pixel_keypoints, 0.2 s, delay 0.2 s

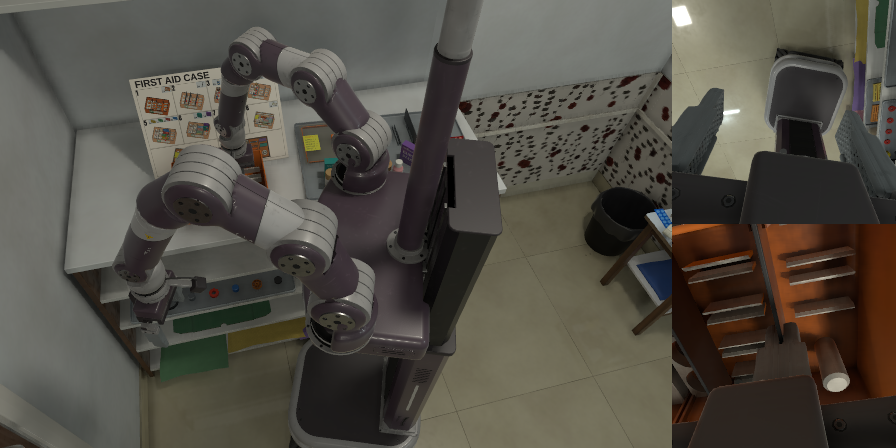R -283 -128 1484, -2 61 79, 97 -16 16, 2. L -347 197 1041, -2 61 79, 12 -79 61, 94. Base. Camera 1168, 2 -61 -80

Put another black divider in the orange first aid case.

R400394505403438506407437505 L318596500 B500500500
